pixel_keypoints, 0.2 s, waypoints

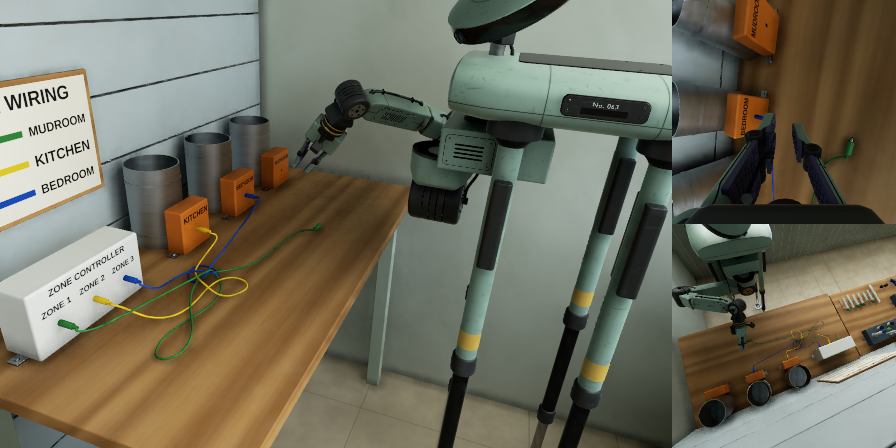R -85 -162 1322, -50 52 69, 79 60 12, 20. Base. Camera 1432, 5 -90 -43

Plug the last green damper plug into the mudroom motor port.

R485367507464416503477427497 B500500500
